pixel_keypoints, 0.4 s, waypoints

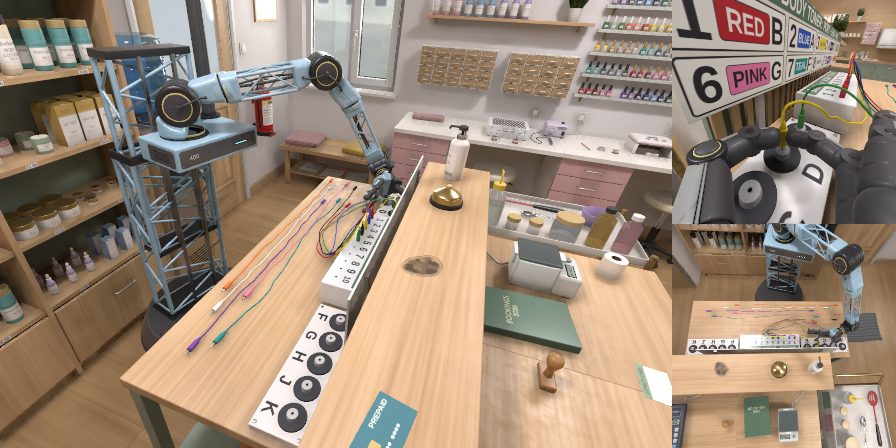R 225 -75 1328, 15 63 -76, -99 4 -16, 5, tips 0 -16 158, 30 117 164, 0 12 160, -30 115 165. Camera 682, 4 -85 -52

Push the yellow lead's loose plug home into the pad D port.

R551443503560470503557470504t500506497i500500499m500490495r500497502
